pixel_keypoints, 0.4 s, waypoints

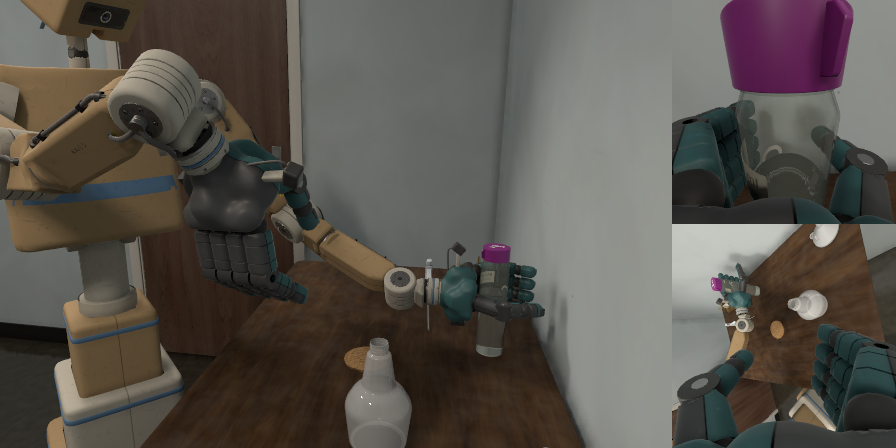R -67 36 675, 44 62 65, -38 79 -49, 91, tips 0 -59 181, 43 57 184, 14 57 184, -14 57 184, -43 57 184. L 402 159 1045, 98 5 -21, -22 25 -94, 79, tips 0 54 181, 43 -51 183, 14 -51 183, -14 -51 183, -43 -51 183. Camera 547, -1 -97 -25

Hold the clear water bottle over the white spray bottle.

R401451500468488501432590498t500499500i500500500m500500500r500500500l500500500 L630605501691628498684598504t500502500i500497500m500497500r500497500l500497500
